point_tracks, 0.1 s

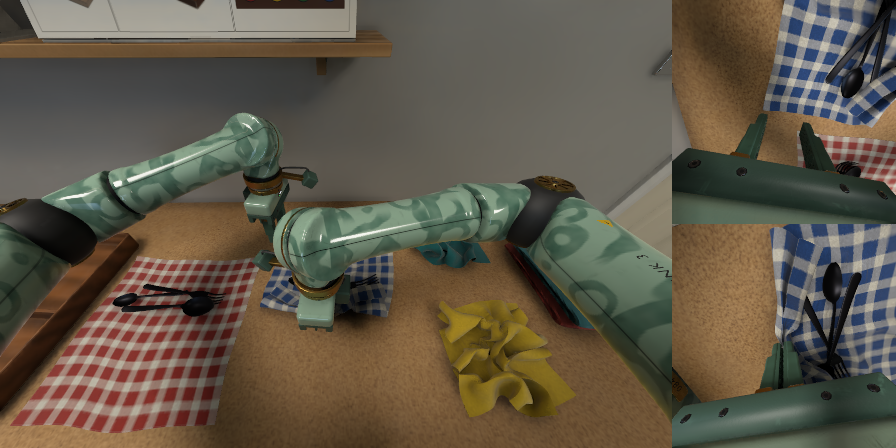R -25 159 408, -1 67 74, 7 -74 67, 2. L -133 12 514, 0 70 72, -15 71 -69, 44. Base. Head 0 46. Camera 1266, 0 -70 -72
0: (318.2, 278.5, 0.319)
1: (320.6, 316.7, 0.400)
2: (321.9, 304.5, 0.415)
10: (265.4, 185.3, 0.428)
11: (272.2, 238.7, 0.492)
12: (281.3, 218.5, 0.536)
base: (0.000, 0.000, 0.000)
head: (0.001, 0.799)

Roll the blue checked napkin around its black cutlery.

0: (317.3, 291.4, 0.317)
1: (320.0, 325.7, 0.400)
2: (321.4, 312.3, 0.416)
10: (265.4, 185.3, 0.429)
11: (272.1, 238.7, 0.492)
12: (281.3, 218.5, 0.536)
